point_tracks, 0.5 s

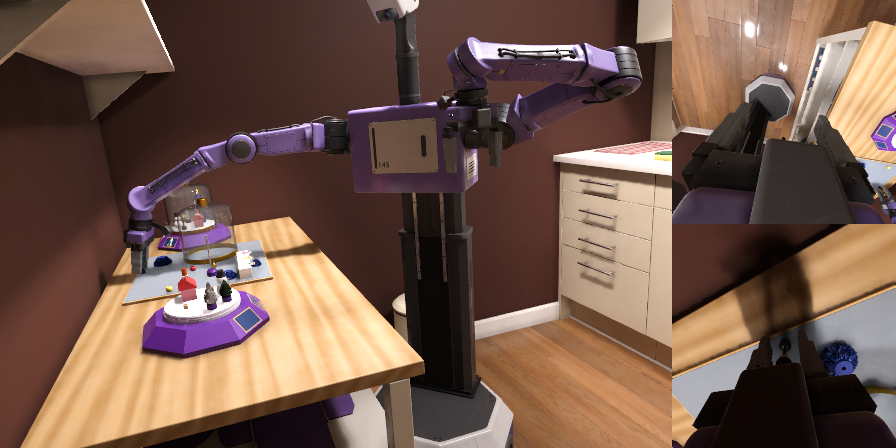R -606 132 1475, -12 96 24, -1 -24 97, 38. L 294 -129 1021, 10 96 24, -96 16 -25, 94. Base. Camera 459, -10 -96 -24
0: (139.8, 228.6, 1.446)
1: (135.1, 269.0, 1.447)
2: (142.4, 262.8, 1.503)
10: (470.6, 105.4, 0.991)
11: (448.6, 166.5, 1.007)
12: (495.7, 159.4, 1.035)
base: (0.000, 0.000, 0.000)

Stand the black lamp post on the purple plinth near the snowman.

0: (140.1, 229.7, 1.447)
1: (137.8, 268.0, 1.466)
2: (140.3, 265.8, 1.486)
10: (470.8, 105.5, 0.991)
11: (448.7, 166.5, 1.007)
12: (495.9, 159.5, 1.035)
